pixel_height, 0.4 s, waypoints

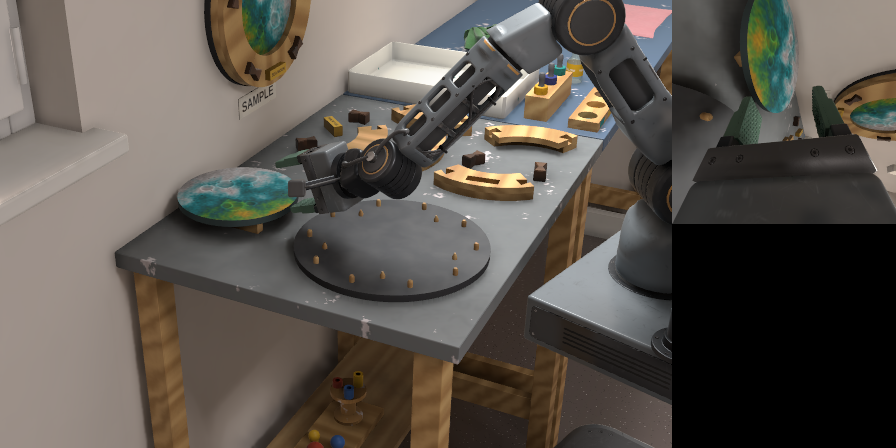R -67 661 1385, -75 37 55, -30 -93 22, 64. Base. Camera 749, 0 47 88, 100 1 0

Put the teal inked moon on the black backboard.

R295194066500500500500 B500500500
